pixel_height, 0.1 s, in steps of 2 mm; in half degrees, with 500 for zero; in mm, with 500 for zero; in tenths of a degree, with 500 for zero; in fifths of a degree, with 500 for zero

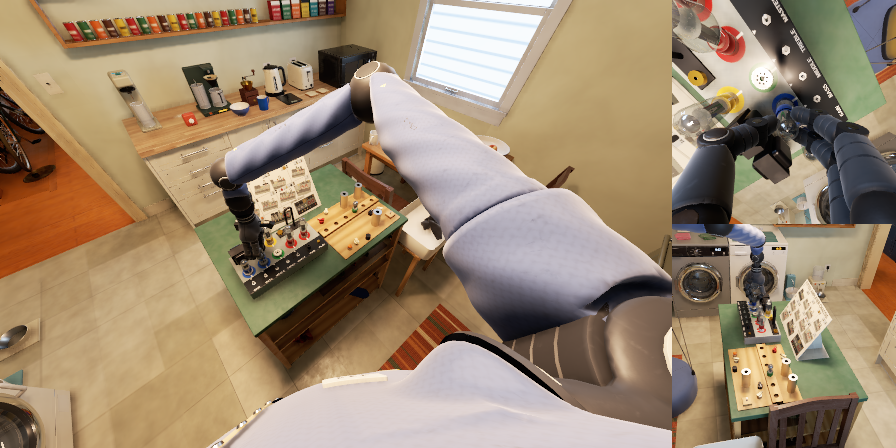R -293 736 499, 0 100 -3, 1 -3 -100, 14, tips 0 -18 175, 15 18 177, -15 20 177. Base. Head -17 49. Camera 1724, 1 76 65, 100 -1 0

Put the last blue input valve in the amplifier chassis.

R259250491499500500486t500527486i500478490m500475489 B500500500
